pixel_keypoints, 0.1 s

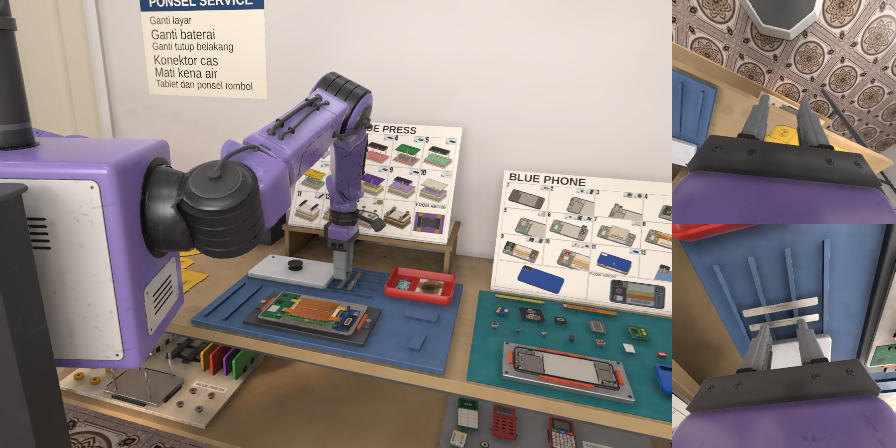R 17 111 1185, -2 95 32, -32 30 -90, 37. L -456 88 929, -1 95 32, -100 -2 2, 40. Camera 527, 1 -95 -32

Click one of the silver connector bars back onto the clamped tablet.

R507500501 L250478500
